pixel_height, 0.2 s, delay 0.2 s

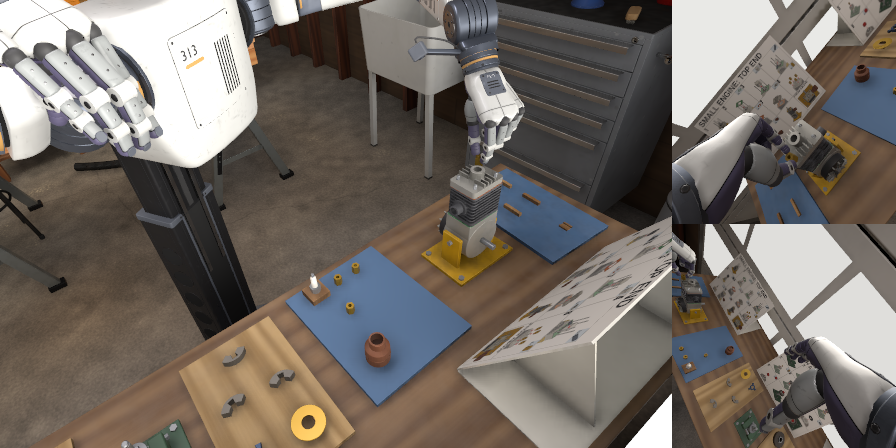R -239 174 362, 0 100 0, 91 0 -41, 96, tips 15 -12 123, 21 106 124, 4 106 125, -13 107 122, -28 104 102. L 212 444 654, 0 100 0, -28 0 96, 5, tips 17 -32 124, 16 -60 126, 7 -45 62, -10 -43 56, -22 -42 51. Base. Camera 668, -7 67 74, 99 10 0

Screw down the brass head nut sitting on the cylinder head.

R097120495 L480150229500420500506t500503500i499496500m500500502r500501502l501501500 B500500500
